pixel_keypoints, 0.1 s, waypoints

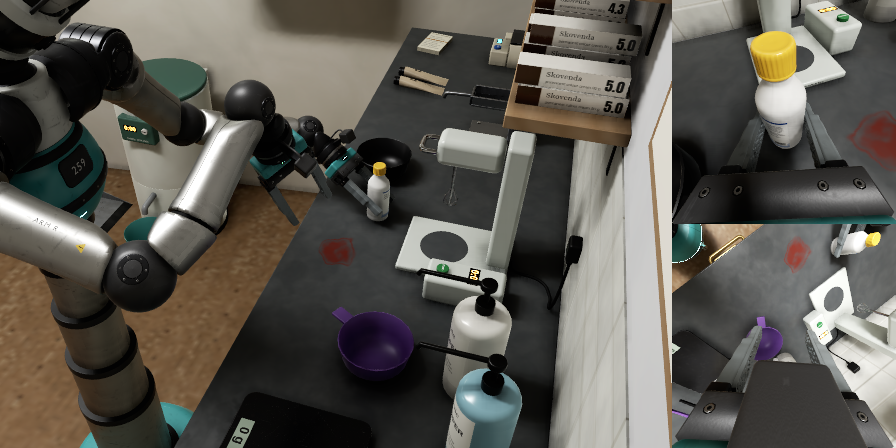R -44 -32 1066, 32 57 76, 76 -63 15, 59. L 102 -45 1437, 72 70 -3, -55 54 -64, 45. Camera 939, 0 -76 -64

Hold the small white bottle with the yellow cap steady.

R444399500453492500490447500 L506404493539471496551452492
